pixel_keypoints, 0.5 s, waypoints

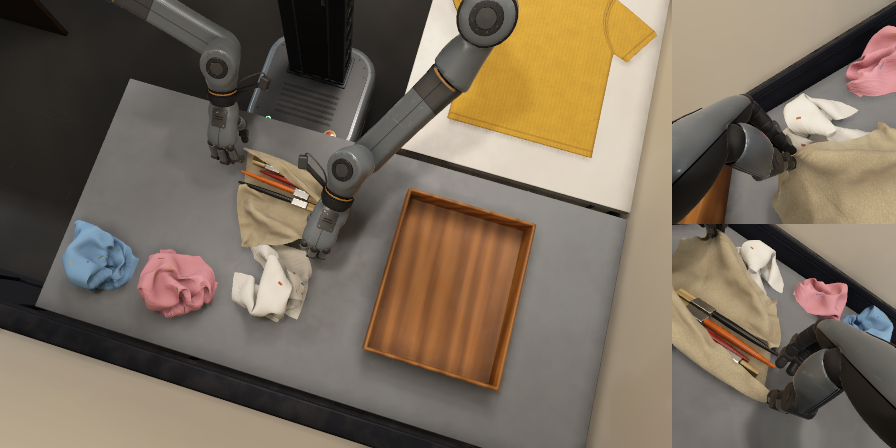R -223 -179 1166, 14 24 96, -30 93 -19, 30, tips 17 24 124, 26 70 125, 6 70 124, -15 70 121. L -60 42 1079, -22 34 91, 28 -87 40, 0, tips 16 -38 124, 24 -51 125, 6 -47 125, -13 -48 121. Base. Camera 1165, 0 -20 -98

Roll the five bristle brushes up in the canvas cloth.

R396352525415370522408398522t500500500i500501500m500500500r500499500 L482499500t504471487i498518491m500508496r500500500 B500500500
